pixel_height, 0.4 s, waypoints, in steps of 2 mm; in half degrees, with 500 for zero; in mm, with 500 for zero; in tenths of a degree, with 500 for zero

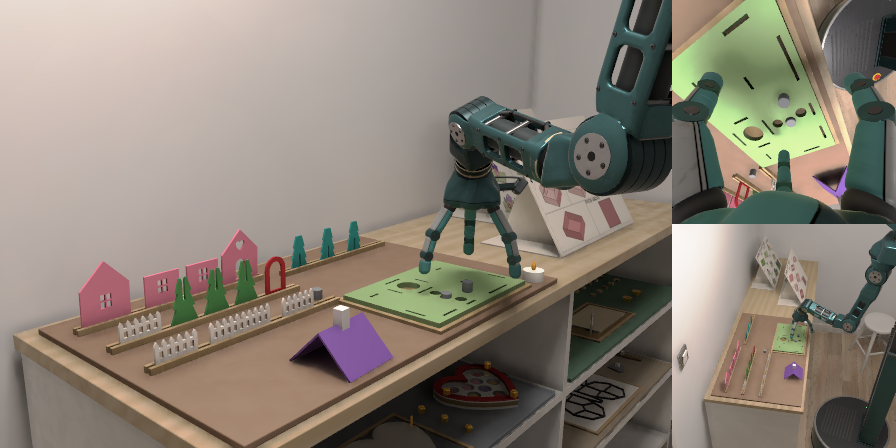R 219 315 1066, 0 100 0, -18 0 -98, 147, tips 0 -83 153, 71 41 153, -70 41 154. Base. Camera 1193, 0 23 97, 100 1 0

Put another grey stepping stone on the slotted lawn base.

R468258440500500500490t500511500i496498499m503498499
